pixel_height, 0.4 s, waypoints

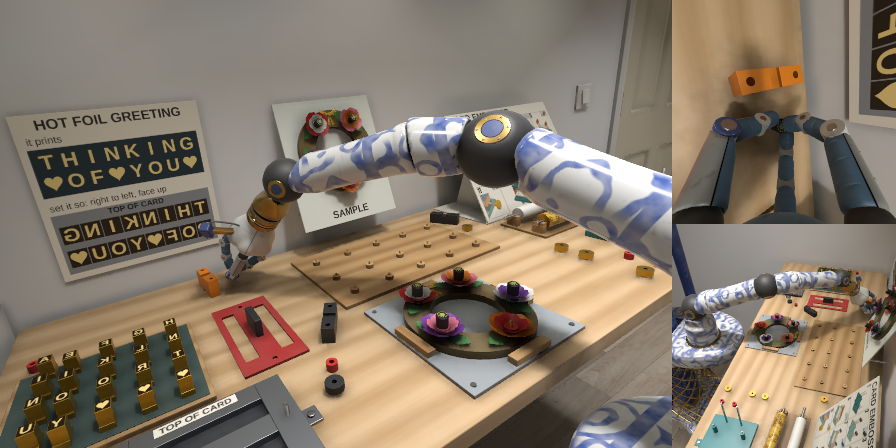R -241 314 701, -58 75 33, 10 -34 94, 9, tips 0 -15 146, 6 3 141, -11 10 145. Base. Camera 344, -3 32 95, 100 9 0

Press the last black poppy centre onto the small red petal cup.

R245262062500494498491t500509496i499499499m507488494 B500500500
